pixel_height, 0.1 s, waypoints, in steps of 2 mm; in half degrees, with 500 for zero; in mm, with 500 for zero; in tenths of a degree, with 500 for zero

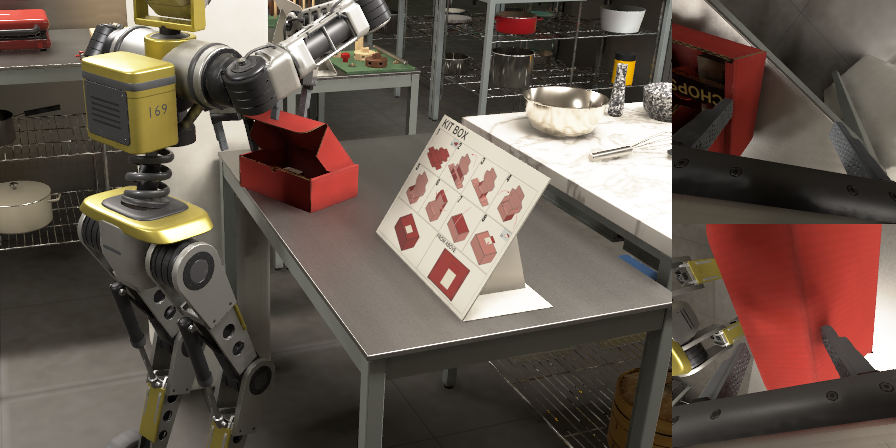R -99 571 1993, -13 98 -14, 66 19 72, 81. L -236 700 2140, 23 97 -8, -72 22 66, 110. Base. Camera 1583, 1 39 92, 100 -2 0

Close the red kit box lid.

R286118501502500500499 L237149436503499505499 B500500500
